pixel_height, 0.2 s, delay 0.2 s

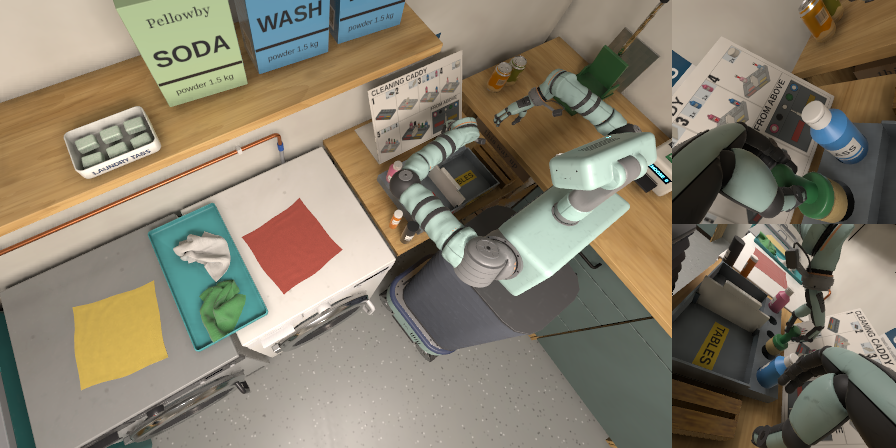R 667 1042 849, 0 100 0, -100 0 -10, 48, tips 12 9 104, 17 69 105, 4 70 106. L 460 1096 814, -1 100 1, 1 1 -100, 14, tips 13 -25 104, 18 -50 105, 4 -53 105. Base. Camera 1234, 4 92 39, 100 -4 0

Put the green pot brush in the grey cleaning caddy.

R505122192500500500501t500499501i500500500m500500500 L445139127504500502486t500491498i500503499m500507497 B500500500
